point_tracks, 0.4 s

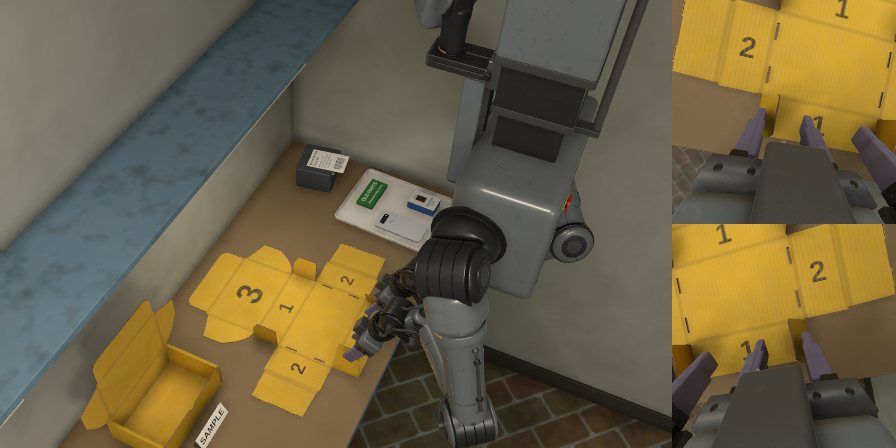R 103 207 1898, -44 43 79, 45 -66 61, 50. L 45 303 1811, -45 46 76, 38 -68 63, 50. Base. Camera 1603, 2 -67 -74
0: (398.4, 286.1, 1.804)
1: (369.2, 313.0, 1.877)
2: (380.5, 293.4, 1.920)
10: (377.5, 328.9, 1.719)
11: (358.3, 334.9, 1.833)
12: (348.0, 357.2, 1.788)
base: (0.000, 0.000, 0.000)

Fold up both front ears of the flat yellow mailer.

0: (408.6, 287.9, 1.839)
1: (374.2, 304.7, 1.913)
2: (380.3, 293.9, 1.939)
10: (379.2, 348.3, 1.718)
11: (351.0, 349.8, 1.820)
12: (344.7, 363.0, 1.796)
